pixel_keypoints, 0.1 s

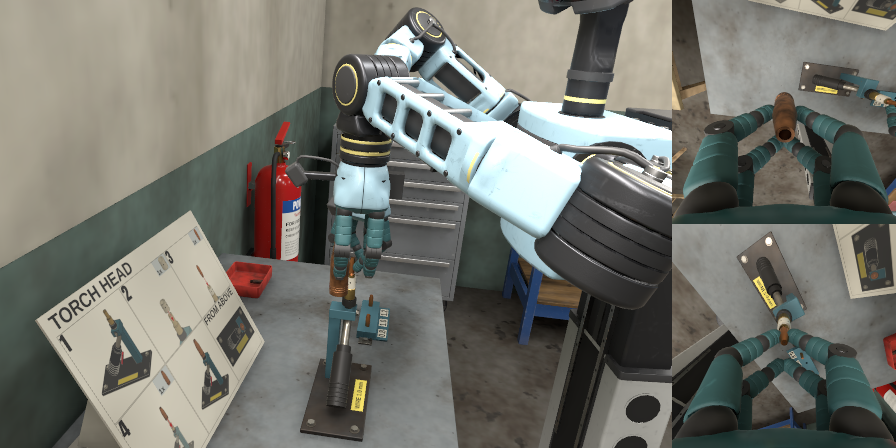R 39 61 920, -7 94 34, -80 -25 54, 4, tips 18 -10 131, 19 10 130, -19 5 129, -19 -6 129. L 24 51 679, -7 94 34, 1 -34 94, 16, tips 18 17 129, 19 -16 130, -19 -5 130, -19 5 130. Base. Camera 602, 7 -94 -34

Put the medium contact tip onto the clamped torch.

R532454492527559491523552494t500513494i501479489m500484491r500515492 L526422500517554490518564510t501472484i502542469m500540463r500460463 B500500500
